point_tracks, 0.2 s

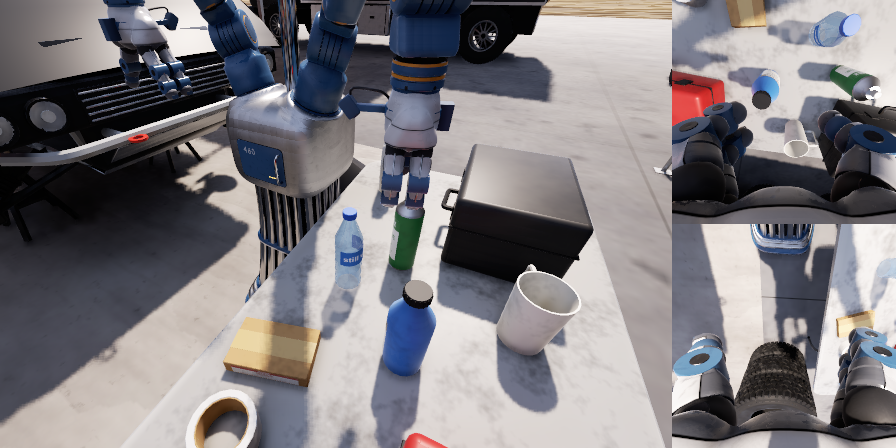R -348 -271 567, 0 79 61, 86 31 -40, 115, tips 0 -72 116, 15 70 117, -15 70 117. L 92 -65 412, 1 79 62, 18 -61 77, 66, tips 0 44 116, 15 -44 117, -15 -44 117. Camera 1302, 0 -79 -61
0: (124.2, 1.6, 0.493)
1: (131.0, 76.4, 0.594)
2: (174.5, 84.6, 0.539)
3: (0.000, -0.072, 0.116)
4: (0.015, 0.070, 0.117)
5: (-0.015, 0.070, 0.117)
10: (415.7, 82.3, 0.339)
11: (402.0, 162.1, 0.446)
12: (401.3, 192.3, 0.379)
13: (0.000, 0.044, 0.116)
14: (0.015, -0.044, 0.117)
15: (-0.015, -0.044, 0.117)

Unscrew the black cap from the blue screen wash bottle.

0: (124.2, 1.5, 0.493)
1: (131.0, 76.3, 0.594)
2: (174.5, 84.5, 0.540)
10: (428.4, 105.4, 0.334)
11: (418.4, 180.9, 0.440)
12: (403.4, 214.2, 0.374)
13: (0.000, 0.048, 0.116)
14: (0.015, -0.046, 0.117)
15: (-0.015, -0.046, 0.117)
